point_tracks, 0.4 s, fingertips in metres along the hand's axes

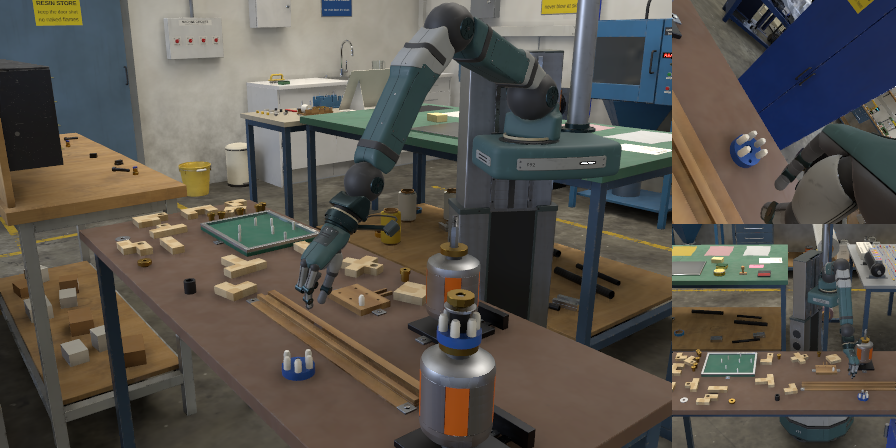R -37 139 1162, -14 93 33, -64 17 -75, 8, tips 15 31 124, 15 63 126, 7 43 74. Base. Camera 569, -2 -96 -29
0: (323.6, 238.1, 1.123)
1: (319.9, 296.7, 1.173)
2: (310.0, 300.6, 1.152)
3 thumb: (0.015, 0.031, 0.124)
4 index: (0.015, 0.063, 0.126)
5 middle: (0.007, 0.043, 0.074)
base: (0.000, 0.000, 0.000)

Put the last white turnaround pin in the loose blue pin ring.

0: (363.0, 225.4, 1.199)
1: (346.8, 275.7, 1.260)
2: (340.4, 280.0, 1.237)
4 index: (0.015, 0.063, 0.125)
5 middle: (0.007, 0.044, 0.074)
